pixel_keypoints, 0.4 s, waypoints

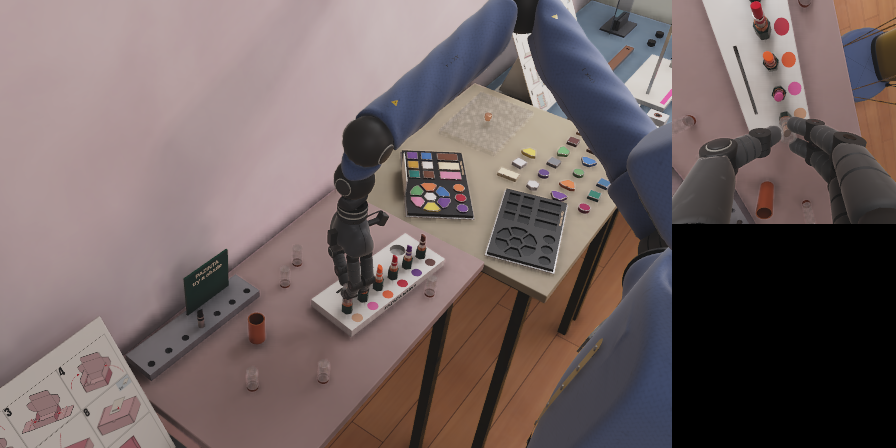R 25 121 1535, -4 78 63, 47 57 -67, 7, tips 0 -14 175, 15 13 177, -15 18 177. Camera 1211, 4 -75 -66

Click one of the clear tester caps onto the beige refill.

R514520500507579502515594499t500497500i500503500m500504500
